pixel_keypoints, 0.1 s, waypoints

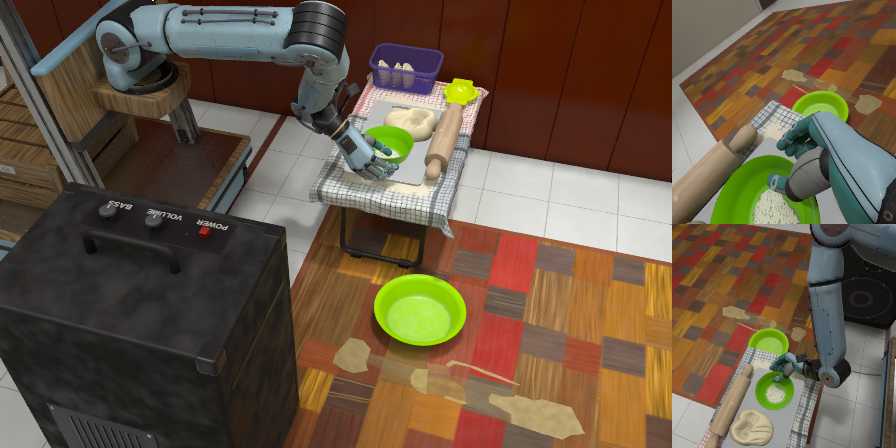R 131 -156 1727, 76 21 62, 21 82 -54, 32, tips 15 23 125, 21 71 126, 4 70 125, -13 71 121, -27 72 110. Camera 1382, -1 -72 -69

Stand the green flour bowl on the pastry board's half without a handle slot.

R505352467541364468545385470t500500500i500499500m500500500r500500500l500499500
